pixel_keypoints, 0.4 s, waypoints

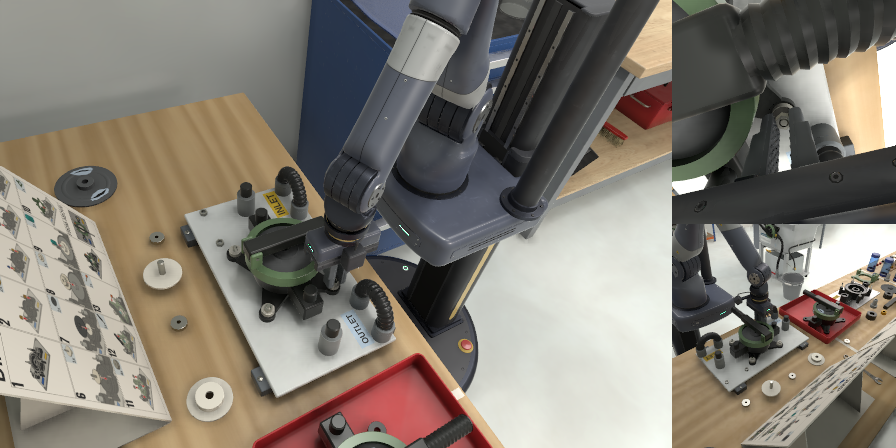R -2 91 876, -12 67 73, 87 -28 40, 12. Base. Camera 740, 13 -66 -74

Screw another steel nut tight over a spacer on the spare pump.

R508509499491573510505583489
